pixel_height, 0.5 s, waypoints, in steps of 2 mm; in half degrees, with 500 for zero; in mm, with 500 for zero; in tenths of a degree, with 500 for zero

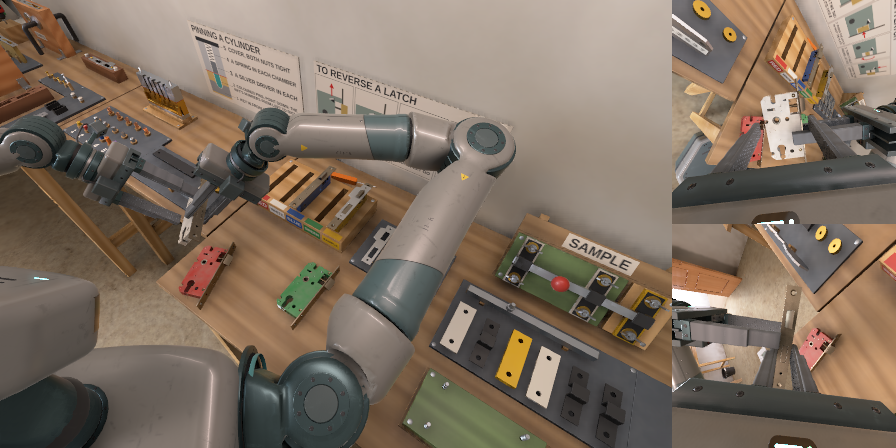R -292 532 454, -70 71 -7, 71 70 6, 22. L -327 534 478, 70 71 6, 70 -71 6, 88. Base. Camera 1537, -1 78 63, 100 1 0

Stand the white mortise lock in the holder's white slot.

R243185503487530464478 L167198514 B500500500
